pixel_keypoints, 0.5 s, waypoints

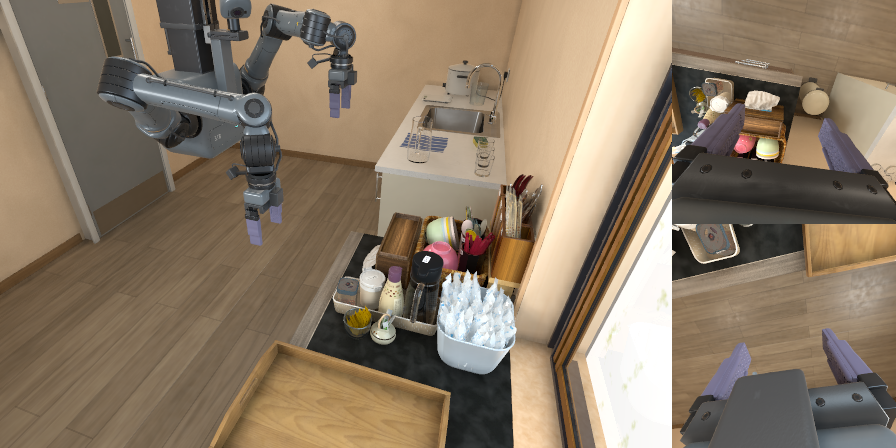R -173 11 980, -1 84 54, -33 51 -80, 94. L 14 -360 1231, -1 84 54, 33 -51 80, 94. Base. Camera 877, 1 -84 -54

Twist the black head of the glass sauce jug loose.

R426441497440488497419524497 L504267498509320498497335498 B560413436
